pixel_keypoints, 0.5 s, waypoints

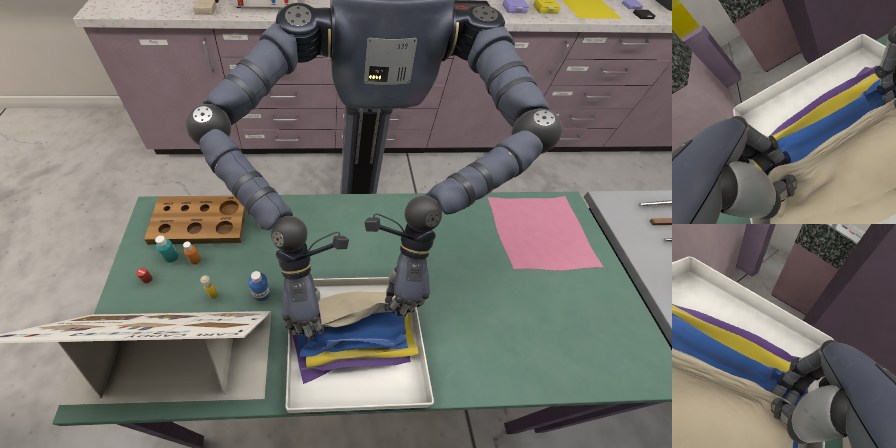R -43 219 804, 17 62 77, 4 77 -63, 0, tips 17 47 121, 22 61 125, 5 60 124, -12 53 120, -28 57 109. L 121 173 810, -22 56 80, -4 -83 56, 0, tips 17 -47 121, 21 -60 126, 4 -56 124, -12 -52 121, -28 -55 109. Base. Camera 826, 3 -59 -80

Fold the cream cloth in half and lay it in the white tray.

R468605497t503526485i498479491m500492496r500498499l500500500 L571565490550597489553609488t500491496i499512496m500503498r500500500l500500500 B500500500
